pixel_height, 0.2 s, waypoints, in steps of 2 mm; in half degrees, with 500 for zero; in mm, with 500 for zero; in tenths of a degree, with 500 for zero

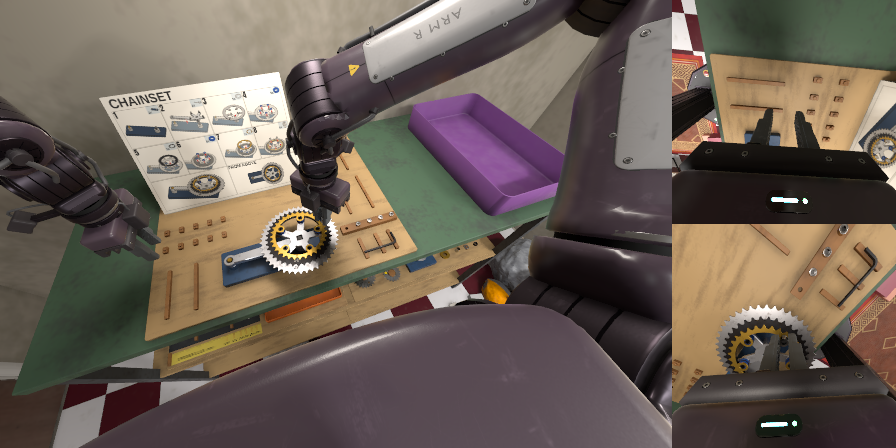R -30 420 307, 0 100 0, 86 0 -51, 12. L -387 418 226, 0 100 0, -33 0 94, 30. Base. Camera 1388, 0 83 56, 100 0 0

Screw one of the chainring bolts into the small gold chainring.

R317219482500454501496 L151247485 B500500500
